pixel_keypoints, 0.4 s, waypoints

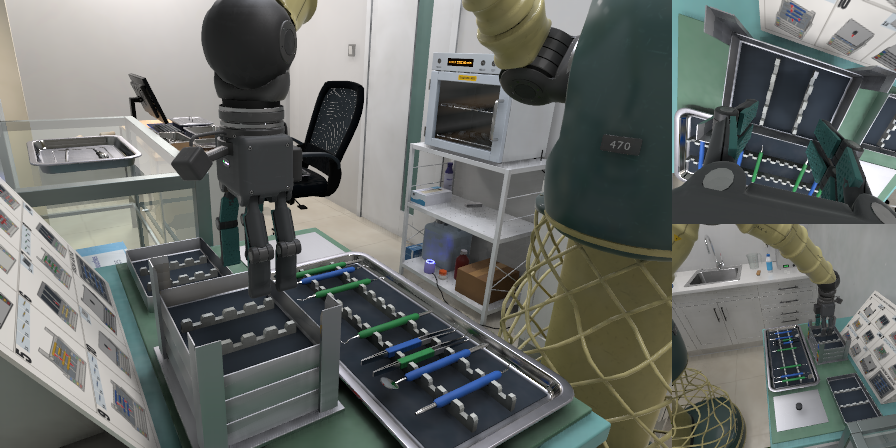R -88 45 508, -3 94 34, -53 -31 79, 74. Camera 375, 3 -94 -35

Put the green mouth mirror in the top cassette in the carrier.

R471357665480506694460486620
